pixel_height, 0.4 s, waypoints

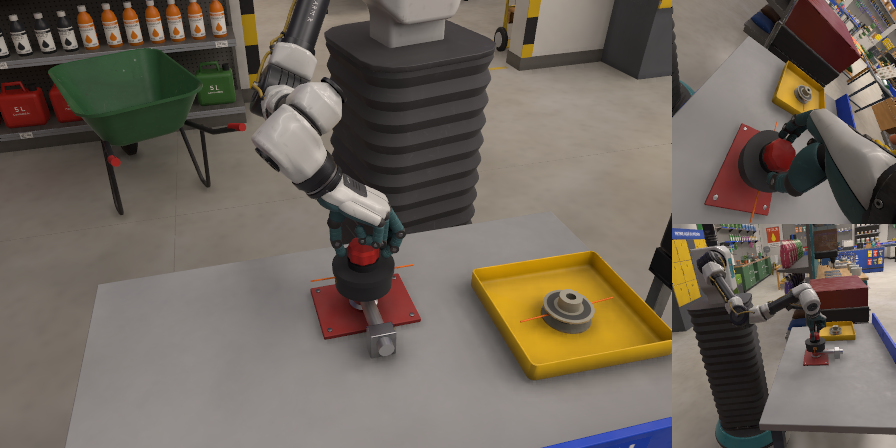R 24 515 689, 0 100 0, 100 0 5, 53, tips 15 13 124, 24 80 125, 6 81 125, -10 40 66, -21 39 59. Base. Camera 638, -2 56 83, 100 3 0

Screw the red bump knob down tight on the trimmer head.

R363246123501455499499t500500500i500500500m500501500r500500499l501499499 B500500500
